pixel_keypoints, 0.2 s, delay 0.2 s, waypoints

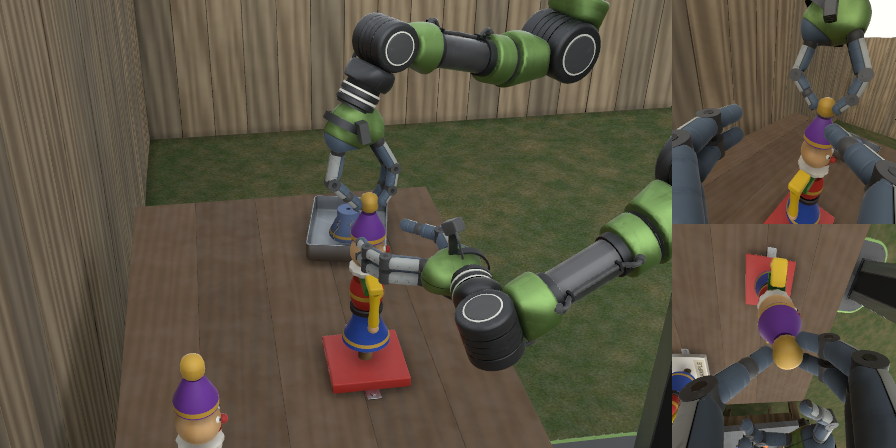R 46 -38 1338, 18 89 41, 92 -31 26, 19, tips 0 -17 143, 12 19 145, -12 19 146. L 73 21 1241, -73 -36 59, 69 -37 62, 75, tips 0 47 145, 12 -46 147, -12 -46 147. Base. Camera 991, 0 -85 -52

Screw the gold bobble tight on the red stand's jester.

R515350501516467500542454501t500499502i500500501m500498500 L619572501573502502527543499t500501500i500499500m500500500 B500500500
